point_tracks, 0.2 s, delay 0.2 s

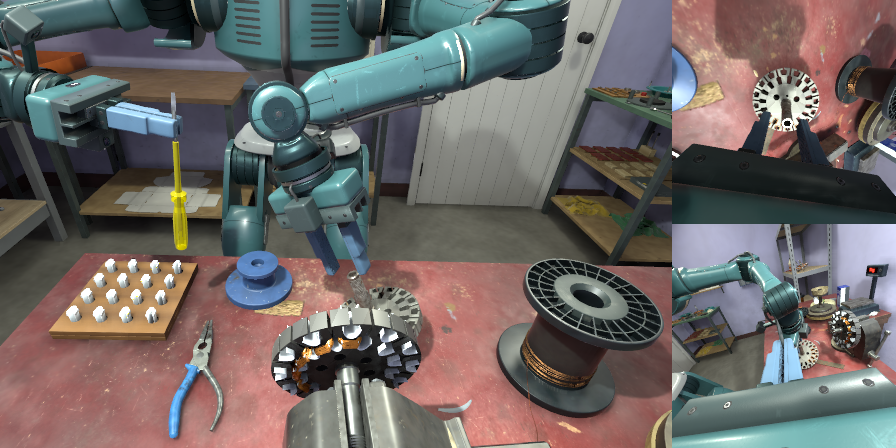R -194 -114 437, 98 20 2, -9 53 -84, 3. L 13 52 495, 37 84 39, 81 -9 -57, 38. Base. Camera 432, 4 -84 -53
0: (64.4, 103.0, 0.435)
1: (172.2, 121.5, 0.447)
2: (162.9, 127.7, 0.428)
10: (309.0, 181.4, 0.448)
11: (364.2, 262.0, 0.478)
12: (327.3, 263.3, 0.511)
base: (0.000, 0.000, 0.000)

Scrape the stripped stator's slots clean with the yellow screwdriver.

0: (64.3, 102.9, 0.434)
1: (171.6, 121.8, 0.446)
2: (163.5, 127.2, 0.429)
10: (327.7, 219.5, 0.462)
11: (377.7, 295.3, 0.495)
12: (344.3, 294.3, 0.524)
